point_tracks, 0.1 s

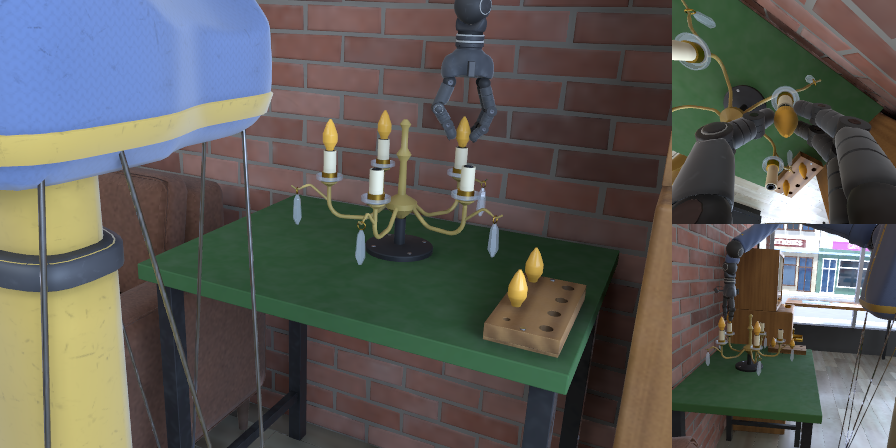R 280 -207 1484, -2 95 31, 100 2 1, 24, tips 0 -23 177, 15 22 178, -15 23 179. Base. Camera 520, 2 -95 -32
0: (465.9, 74.1, 1.446)
1: (451.4, 129.1, 1.484)
2: (471.1, 129.6, 1.484)
3: (0.000, -0.023, 0.177)
4: (0.015, 0.022, 0.178)
5: (-0.015, 0.023, 0.179)
base: (0.000, 0.000, 0.000)

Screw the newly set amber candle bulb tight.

0: (466.1, 74.3, 1.447)
1: (454.9, 129.1, 1.488)
2: (467.9, 129.9, 1.482)
3: (0.000, -0.020, 0.176)
4: (0.015, 0.020, 0.177)
5: (-0.015, 0.019, 0.178)
